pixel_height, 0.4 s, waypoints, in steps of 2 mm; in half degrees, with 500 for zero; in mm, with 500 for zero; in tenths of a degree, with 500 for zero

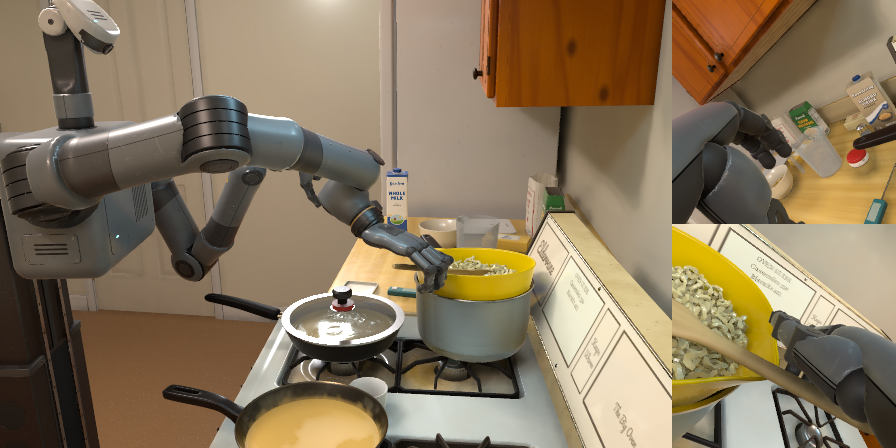R 132 413 987, 20 97 -17, 77 -26 -58, 0, tips 67 95 79, 27 81 105, 6 85 111, -16 79 106. L -23 303 1330, 42 88 23, -76 48 -43, 65, tips 17 -6 124, 27 -87 124, 6 -88 125, -13 -40 67. Base. Camera 1507, -1 28 96, 100 3 0

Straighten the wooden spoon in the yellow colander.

R405286547497511498500t500500500i500500500m500500500r500499500 L329190602500501500499t500500500i500500501m500501500r500500500 B499500500
